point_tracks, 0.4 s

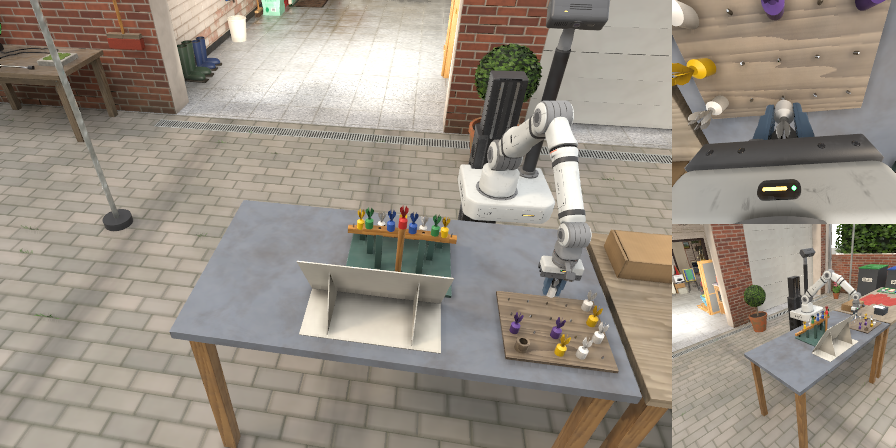R 664 205 1425, 1 78 62, -99 -9 13, 25. Base. Camera 1126, -1 -78 -62
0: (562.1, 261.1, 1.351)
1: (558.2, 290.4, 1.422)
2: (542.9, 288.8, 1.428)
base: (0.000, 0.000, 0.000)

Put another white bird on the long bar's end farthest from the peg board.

0: (555.5, 232.4, 1.309)
1: (550.5, 264.0, 1.381)
2: (537.4, 262.7, 1.386)
